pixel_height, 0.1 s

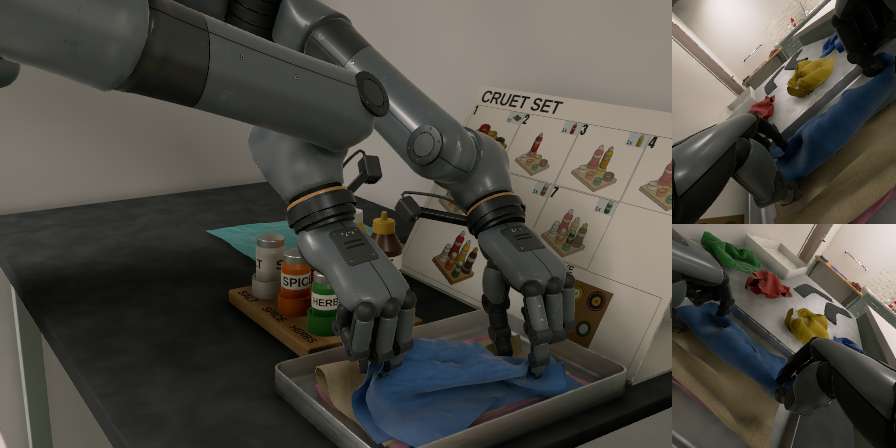R 37 330 663, -1 100 9, 59 8 -80, 0, tips 16 42 122, 24 54 123, 6 45 63, -14 43 56. L 200 354 737, 8 99 -13, -43 16 89, 28, tips 17 -15 123, 26 -75 125, 6 -44 75, -13 -41 67. Base. Camera 390, 0 28 96, 100 -1 0

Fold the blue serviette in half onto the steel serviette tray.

R371362060t503515494i499486494m500500500r500500500 L521353034500500500494t500497500i500505500m500500501r500500500 B500500500
